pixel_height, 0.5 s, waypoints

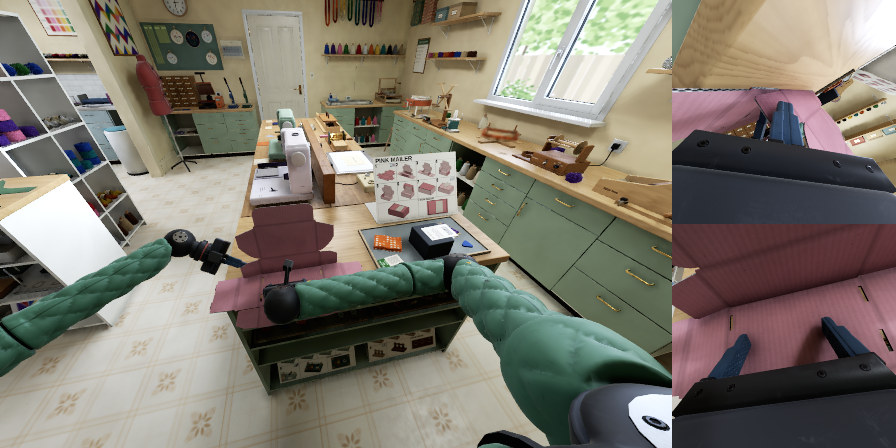R -159 603 477, -16 62 77, 98 0 20, 100. L -312 577 538, 86 52 3, 37 -64 68, 0. Base. Head -14 36. Camera 621, 0 59 80, 100 0 0

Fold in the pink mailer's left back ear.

R287286004497500499500 L243268047543515514501 B500500500 E500499
